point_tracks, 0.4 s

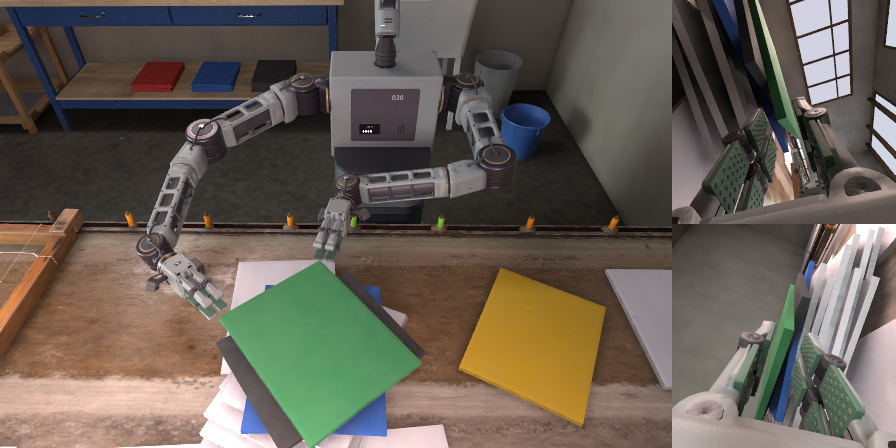R -275 174 1047, 73 45 -51, 3 73 69, 30. L -26 61 1159, -27 66 -70, -2 -73 -68, 30. Camera 1000, -1 -72 -69
0: (180.4, 273.7, 1.108)
1: (208.5, 294.3, 1.030)
2: (213.2, 308.0, 1.064)
10: (337.5, 215.8, 1.243)
11: (324.2, 240.6, 1.142)
12: (325.0, 254.6, 1.176)

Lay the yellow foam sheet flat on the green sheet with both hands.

0: (175.8, 261.6, 1.079)
1: (204.4, 281.8, 1.000)
2: (209.4, 296.3, 1.034)
10: (337.4, 203.7, 1.213)
11: (323.7, 228.0, 1.112)
12: (324.5, 242.8, 1.146)
